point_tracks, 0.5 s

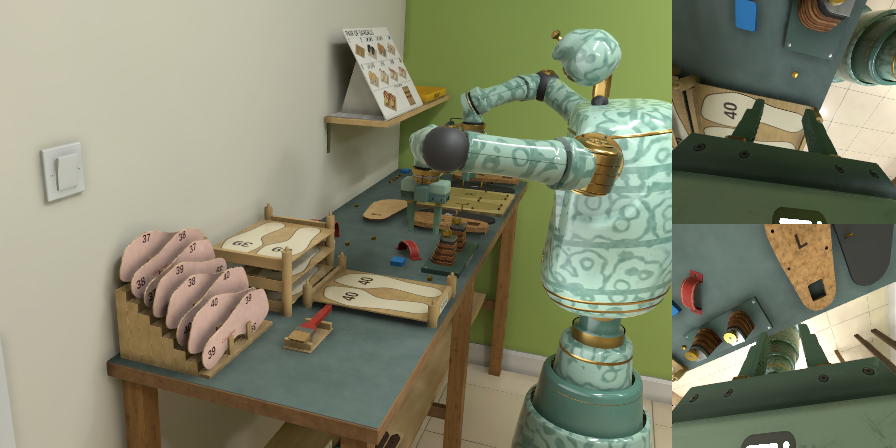R 388 -143 1984, -2 96 29, 57 -23 79, 40. L 214 10 1666, -2 95 30, 92 13 -37, 52. Base. Camera 645, 2 -95 -30
0: (471.5, 133.2, 1.949)
1: (463.8, 175.9, 1.960)
2: (472.5, 172.3, 2.008)
10: (425.2, 179.2, 1.630)
11: (436.6, 229.0, 1.653)
12: (408.2, 225.0, 1.679)
base: (0.000, 0.000, 0.000)

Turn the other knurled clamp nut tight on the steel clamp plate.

0: (471.8, 132.1, 1.953)
1: (464.4, 174.8, 1.966)
2: (473.1, 171.1, 2.013)
10: (425.1, 179.3, 1.630)
11: (436.5, 229.0, 1.652)
12: (408.1, 225.0, 1.679)
